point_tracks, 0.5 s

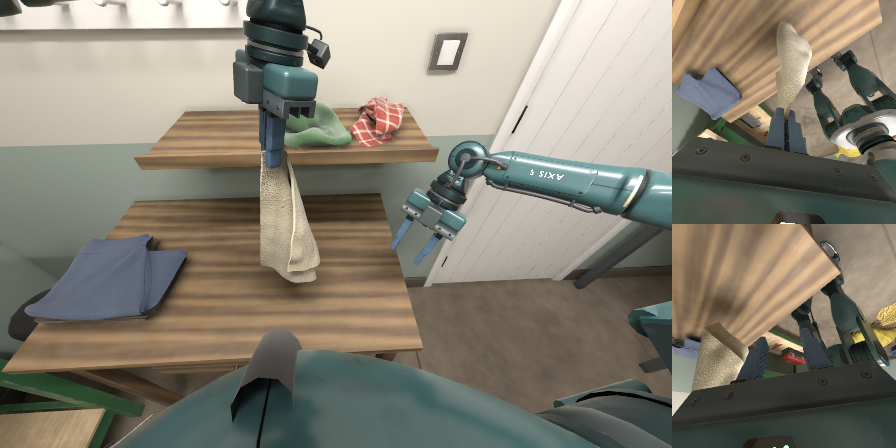R 150 57 527, -42 81 41, 78 55 -29, 46. L -95 -97 363, -20 77 60, 67 56 -49, 3. Base. Head -12 46. Camera 1402, 0 -70 -72
0: (439.6, 201.9, 0.478)
1: (392.9, 241.1, 0.536)
2: (419.8, 259.2, 0.517)
10: (274.4, 60.3, 0.291)
11: (274.0, 159.5, 0.358)
12: (265.5, 152.9, 0.369)
base: (0.000, 0.000, 0.000)
head: (-0.202, 0.798)

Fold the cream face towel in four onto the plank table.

0: (430.4, 202.3, 0.465)
1: (392.4, 245.2, 0.536)
2: (422.5, 255.9, 0.526)
10: (265.8, 57.1, 0.293)
11: (274.5, 156.7, 0.361)
12: (263.9, 152.5, 0.368)
